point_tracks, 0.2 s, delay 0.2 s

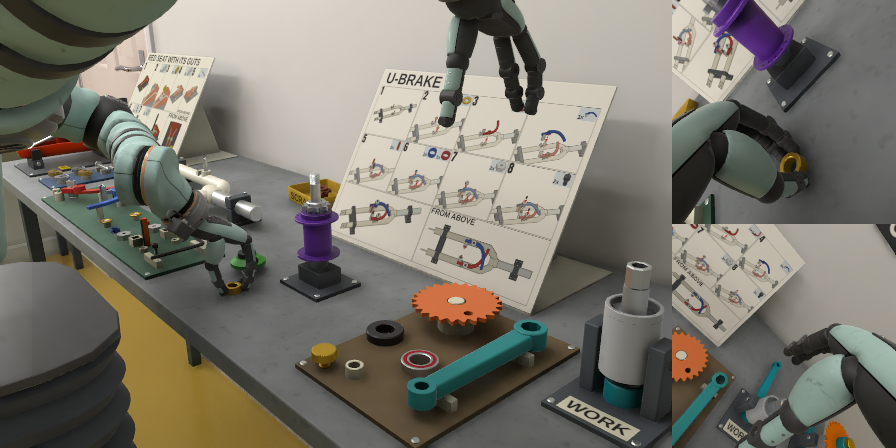R 132 -102 560, 4 94 33, 80 -22 56, 81, tips 13 -10 103, 18 89 104, 3 90 105. L -146 86 903, 4 94 33, -78 23 -58, 18, tips 13 -24 104, 20 -54 105, 5 -55 105. Base. Camera 1203, -4 -94 -33
0: (491.6, -40.3, 0.521)
1: (445.7, 114.4, 0.531)
2: (521.7, 100.5, 0.588)
3: (0.013, -0.010, 0.103)
4: (0.018, 0.089, 0.104)
5: (0.003, 0.090, 0.105)
10: (224.1, 203.1, 0.864)
11: (220.3, 287.7, 0.892)
12: (243.4, 280.2, 0.914)
13: (0.013, -0.024, 0.104)
14: (0.020, -0.054, 0.105)
15: (0.005, -0.055, 0.105)
base: (0.000, 0.000, 0.000)

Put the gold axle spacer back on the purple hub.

0: (491.6, -40.4, 0.521)
1: (445.6, 114.3, 0.531)
2: (521.7, 100.4, 0.588)
10: (222.9, 190.7, 0.858)
11: (223.9, 274.8, 0.891)
12: (237.9, 270.4, 0.904)
13: (0.014, -0.033, 0.102)
14: (0.020, -0.050, 0.105)
15: (0.005, -0.050, 0.104)
